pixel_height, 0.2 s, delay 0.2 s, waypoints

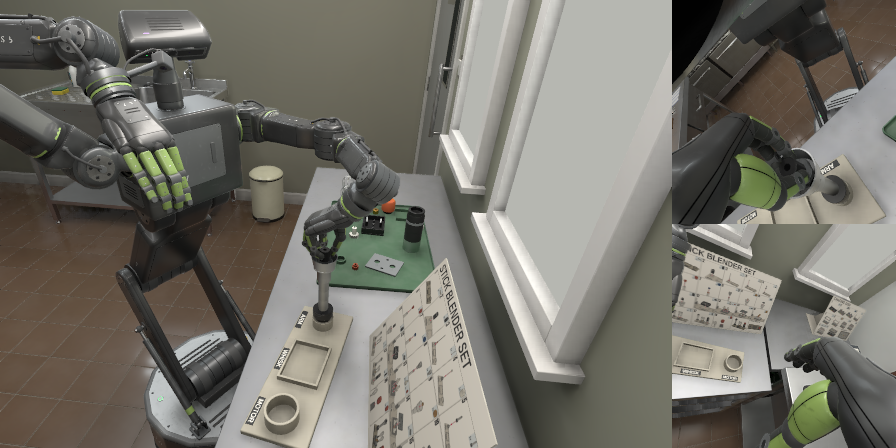R -265 278 565, 0 100 0, 78 0 -63, 96, tips 15 -12 123, 21 106 124, 4 106 125, -13 107 122, -28 104 102. L -9 498 711, 0 100 0, 96 0 -29, 8, tips 29 -34 123, 24 -63 126, 5 -51 120, -10 -43 55, -22 -42 51. Base. Camera 721, 2 51 86, 100 -3 0

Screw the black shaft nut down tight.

R162188443 L324253223500500500502t500502500i500497500m500497501r500501500l501501502 B500500500
